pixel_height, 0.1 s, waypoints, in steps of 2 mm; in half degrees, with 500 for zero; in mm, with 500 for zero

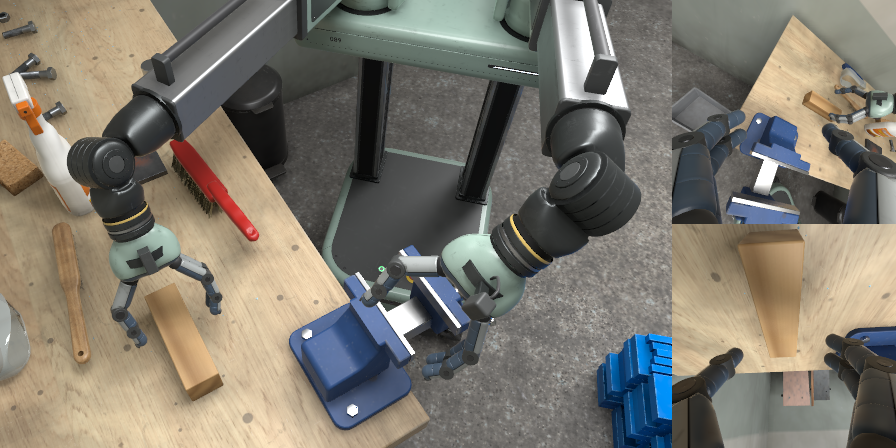R -221 752 361, 25 87 -43, 86 0 50, 91, tips 0 -54 145, 12 53 147, -12 53 147. L 80 599 274, -64 74 -21, -68 -42 59, 85, tips 0 52 146, 12 -50 147, -12 -50 147. Camera 1746, 0 82 57, 100 -1 0

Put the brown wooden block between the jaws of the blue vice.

R179324487501500500476t500512500i500487500m500487500 L404329574500500500501t500500500i500500500m500500500
